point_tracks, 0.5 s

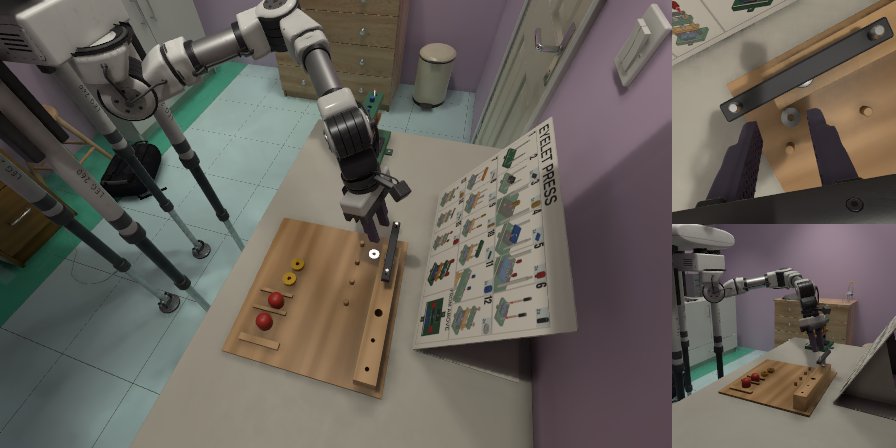R 88 10 637, 31 68 66, -51 71 -49, 36. Base. Camera 639, -5 -59 -81
0: (363.2, 182.7, 0.558)
1: (383.7, 218.1, 0.651)
2: (371.5, 237.7, 0.623)
base: (0.000, 0.000, 0.000)

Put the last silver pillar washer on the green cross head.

0: (362.2, 203.9, 0.604)
1: (381.4, 234.0, 0.698)
2: (369.9, 252.9, 0.670)
